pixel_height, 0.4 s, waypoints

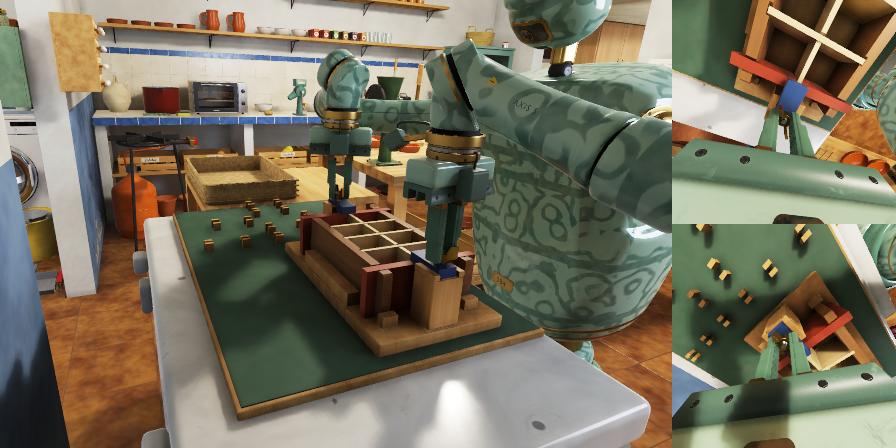R 14 212 820, 1 100 -1, 100 -1 -9, 16. L 144 212 533, 0 100 0, 82 0 57, 16. Base. Camera 347, 1 32 95, 100 -4 0

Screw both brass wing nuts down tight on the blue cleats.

R338191135500556499484 L440251134499556499484 B500500500
